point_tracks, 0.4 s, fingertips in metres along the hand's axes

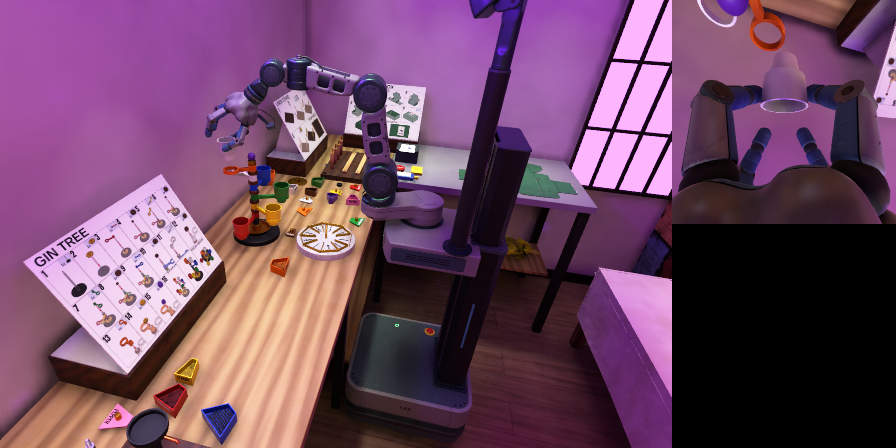R -364 -276 1238, -70 62 36, -48 -4 -87, 68, tips 0 -47 157, 48 0 158, 0 40 156, -40 0 156. Base. Camera 802, 4 -86 -51
0: (242.1, 106.9, 1.195)
1: (228.7, 138.0, 1.277)
2: (207.9, 131.5, 1.200)
3 thumb: (0.000, -0.047, 0.157)
4 index: (0.048, 0.000, 0.158)
5 middle: (0.000, 0.040, 0.156)
6 ring: (-0.040, 0.000, 0.156)
base: (0.000, 0.000, 0.000)

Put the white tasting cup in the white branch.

0: (244.5, 89.8, 1.248)
1: (230.4, 122.4, 1.320)
2: (212.5, 115.0, 1.237)
3 thumb: (0.000, -0.045, 0.157)
4 index: (0.044, 0.000, 0.158)
5 middle: (0.000, 0.043, 0.157)
6 ring: (-0.044, 0.000, 0.157)
